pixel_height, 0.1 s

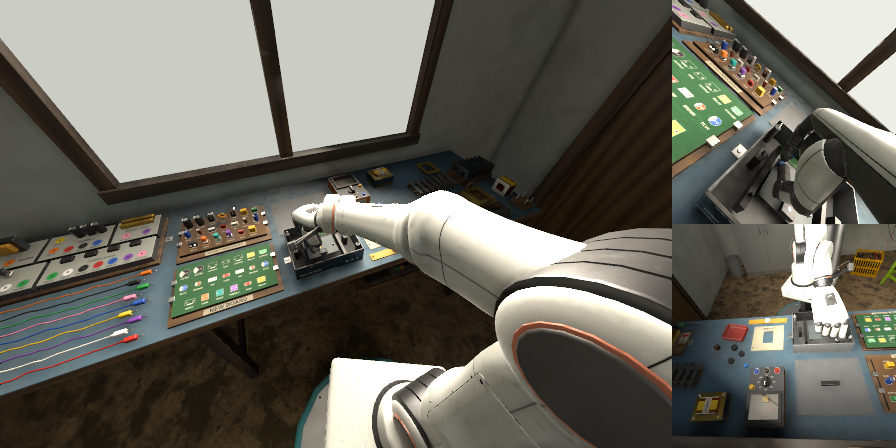R -95 580 479, -5 100 8, -54 -9 83, 0, tips 23 51 154, 26 79 157, 9 64 89, -14 61 80, -31 60 72. Base. Head 4 45. Camera 606, 0 71 70, 100 0 0

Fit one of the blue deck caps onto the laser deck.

R307244019500500500501t504516492i503485491m500500501r499500500l501499500 B500500500 E500500
